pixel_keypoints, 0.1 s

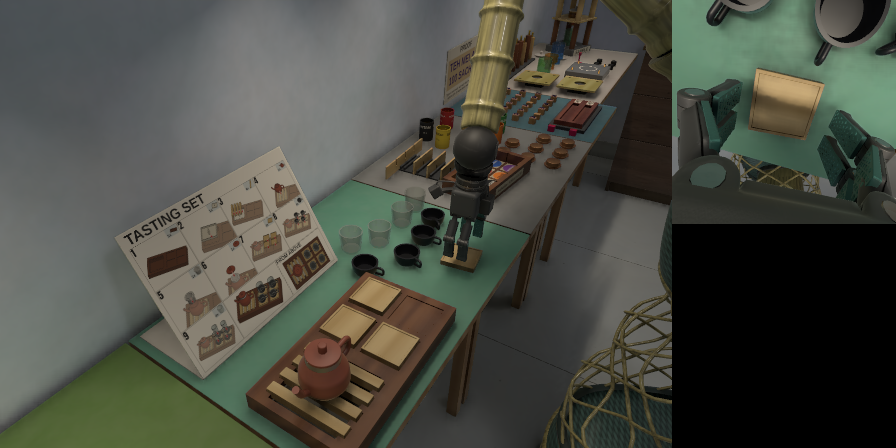R 285 41 1108, 4 83 56, 53 -49 69, 90. Camera 1460, -4 -83 -56

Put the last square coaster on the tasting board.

R631459502617547502633509502
